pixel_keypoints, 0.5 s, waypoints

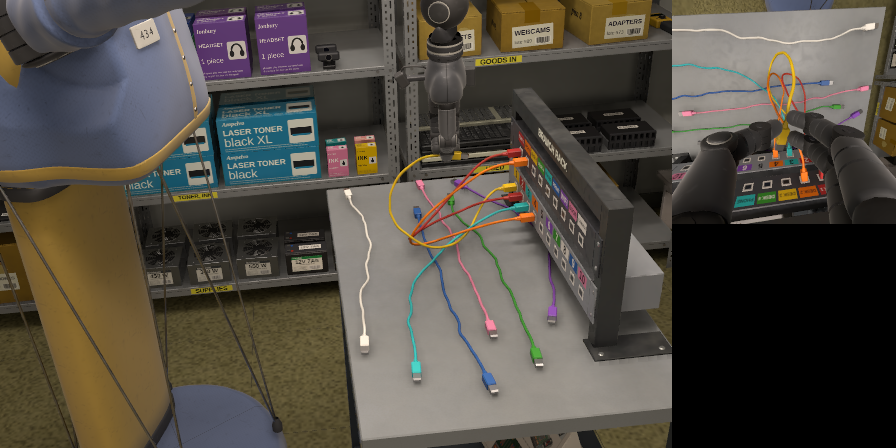R 197 -136 1417, 9 82 57, 5 -57 82, 5, tips 0 -14 175, 15 12 177, -15 16 179. Base. Camera 802, -7 -87 -49

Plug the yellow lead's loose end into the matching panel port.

R662311511661405513658397510t500509496i500495498m500490496 B500500500
